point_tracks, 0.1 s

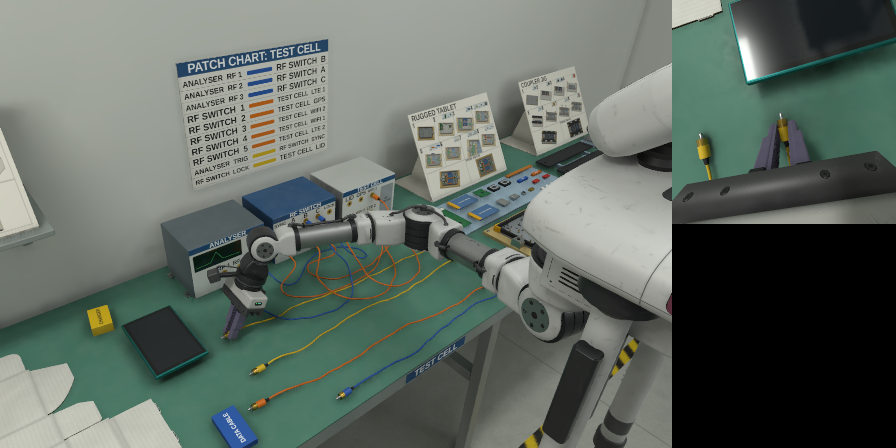R -240 244 1201, -36 90 25, -60 -43 68, 13. Base. Camera 1666, 2 -85 -52
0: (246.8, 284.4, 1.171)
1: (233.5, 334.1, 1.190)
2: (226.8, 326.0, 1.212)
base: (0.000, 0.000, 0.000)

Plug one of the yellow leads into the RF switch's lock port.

0: (257.3, 272.7, 1.153)
1: (241.6, 321.4, 1.178)
2: (237.7, 316.3, 1.192)
